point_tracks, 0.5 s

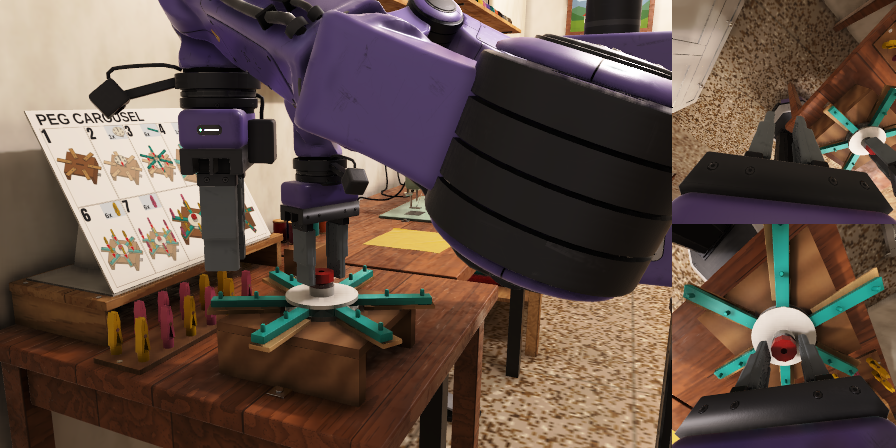R -20 63 775, 1 98 21, -76 14 -63, 41. L -97 24 511, 0 98 21, -2 -21 98, 28. Base. Camera 346, -1 -98 -21
0: (319.2, 181.2, 0.750)
1: (337.7, 266.1, 0.795)
2: (302.2, 274.8, 0.756)
10: (218.7, 111.2, 0.486)
11: (229.0, 243.4, 0.534)
12: (220.1, 257.0, 0.488)
base: (0.000, 0.000, 0.000)

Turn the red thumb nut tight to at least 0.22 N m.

0: (319.8, 182.8, 0.750)
1: (333.2, 266.4, 0.800)
2: (308.0, 277.7, 0.750)
10: (218.1, 111.5, 0.486)
11: (228.6, 243.6, 0.534)
12: (219.7, 257.3, 0.488)
